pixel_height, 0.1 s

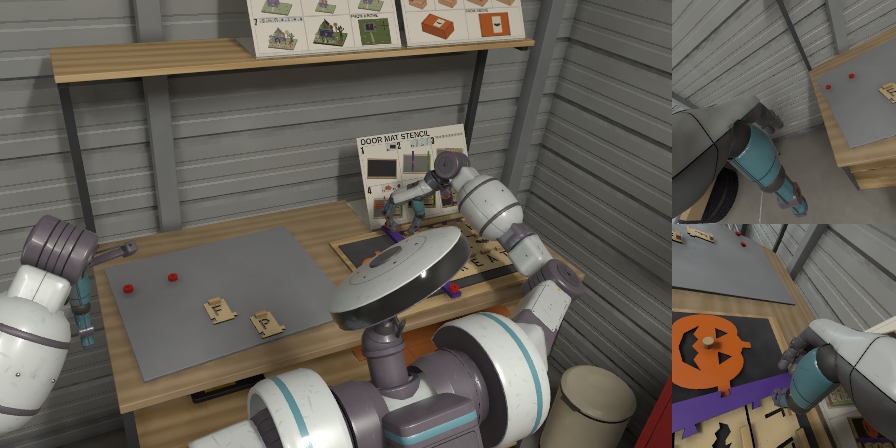R 259 947 1529, 0 100 -1, -96 0 27, 34, tips 21 31 153, 30 85 155, 6 86 155. L -430 718 796, -1 100 -1, 66 0 -75, 119, tips 21 14 152, 30 -130 154, 6 -130 154. Base. Camera 1021, 3 53 85, 100 -6 0

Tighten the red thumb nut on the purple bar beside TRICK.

R394218075502501499499t500500500i500500500m500501500 L071318303500500500500 B500500500
